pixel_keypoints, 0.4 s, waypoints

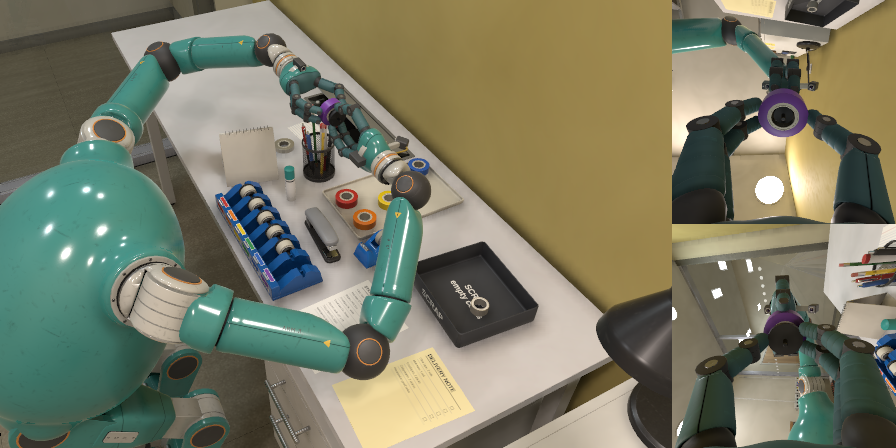R 7 -210 1257, -55 -64 53, -8 68 73, 32, tips 0 -25 146, 12 24 146, -12 24 146. L -14 -234 1278, 56 65 -51, 82 -36 43, 46, tips 0 32 145, 12 -31 147, -12 -31 147. Base. Camera 985, 0 -74 -68

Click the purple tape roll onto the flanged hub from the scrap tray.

R537394501503331504501354496t500507498i500494498m500494498 L461282499502324497482333502t500484496i500513497m500514497 B500500500
